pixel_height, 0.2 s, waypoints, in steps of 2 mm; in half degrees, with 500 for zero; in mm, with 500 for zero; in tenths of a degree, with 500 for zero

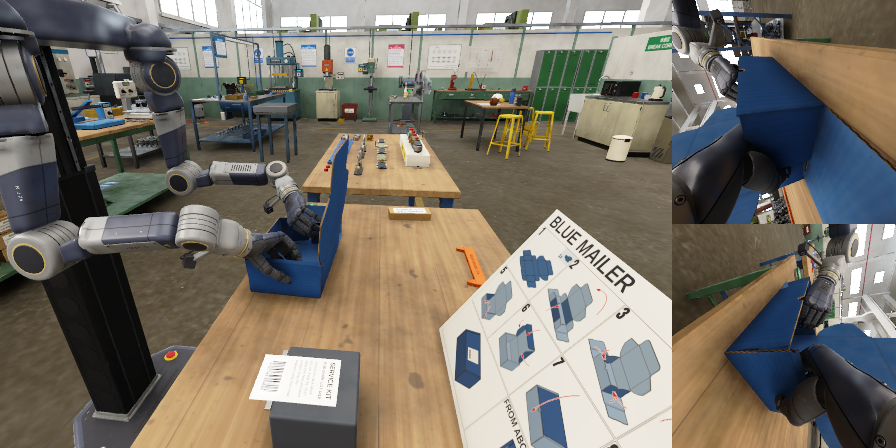R -108 415 640, 62 78 -6, 17 -6 98, 11, tips 11 32 122, 22 58 126, 4 57 125, -12 56 122, -27 54 110. L -51 424 866, 78 60 -17, 21 0 98, 0, tips 11 -41 123, 17 -54 125, 2 -52 126, -13 -53 120, -29 -52 109. Base. Camera 1262, 0 41 91, 100 0 0

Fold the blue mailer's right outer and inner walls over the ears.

R286277421501500501489t512525490i498478491m500488494r501493497l500498499 L318236416499500496500t508472486i503518492m503512493r500501500l502502500 B500500500
